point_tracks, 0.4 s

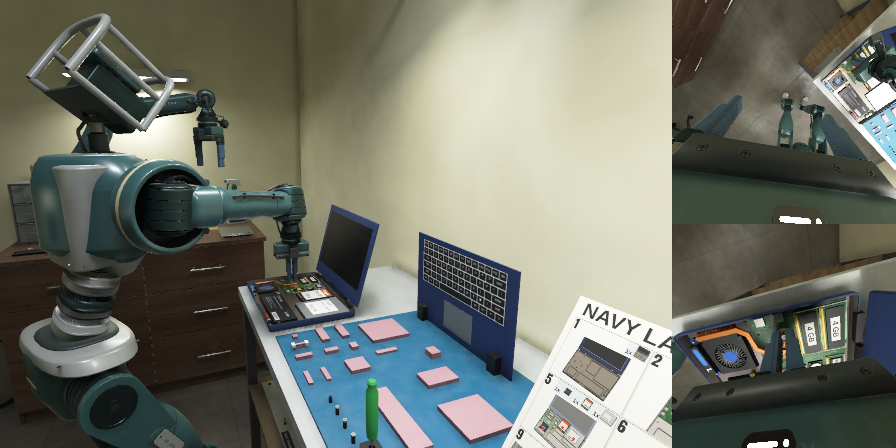R -149 178 1333, 0 97 22, 93 -8 35, 6. L -430 -209 1349, 1 98 22, 79 13 -60, 110. Base. Camera 490, -1 -98 -21
0: (290.0, 241.3, 1.306)
1: (287.2, 276.0, 1.328)
2: (294.8, 275.0, 1.337)
10: (206.8, 125.9, 1.323)
11: (221.1, 162.7, 1.310)
12: (198.4, 161.4, 1.388)
base: (0.000, 0.000, 0.000)

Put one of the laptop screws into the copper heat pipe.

0: (289.7, 241.8, 1.307)
1: (287.3, 276.5, 1.329)
2: (294.1, 275.5, 1.337)
10: (206.9, 126.0, 1.323)
11: (221.2, 162.7, 1.310)
12: (198.5, 161.4, 1.388)
